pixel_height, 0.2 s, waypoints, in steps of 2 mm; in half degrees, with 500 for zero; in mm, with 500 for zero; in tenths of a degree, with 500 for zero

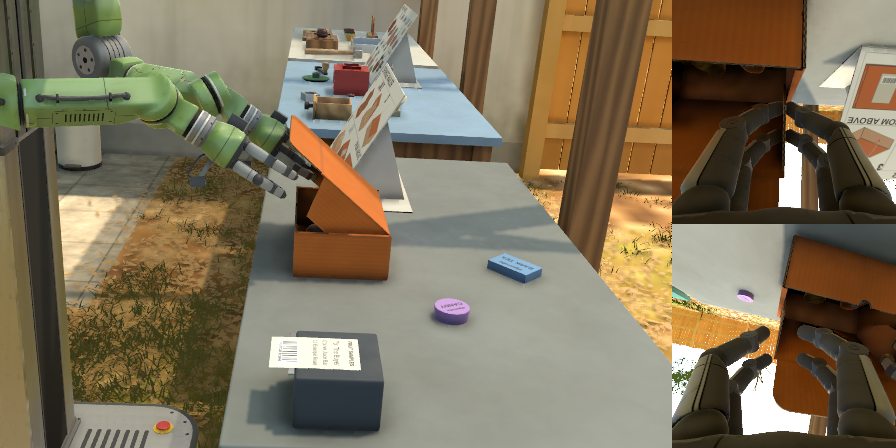R -67 411 1264, 86 52 2, -15 22 96, 30, tips 18 -23 147, 18 23 146, -18 23 146, -18 -23 146. L -12 449 1492, 85 53 4, -6 2 100, 0, tips 18 7 147, 18 -7 147, -18 -6 147, -18 7 146. Base. Camera 1384, 2 36 93, 100 -6 0

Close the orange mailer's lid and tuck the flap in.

R276177489484491498501i500500500m500500500r500500500 L316166467500500500500t500488494i500518491m500516492r500485492 B500500500
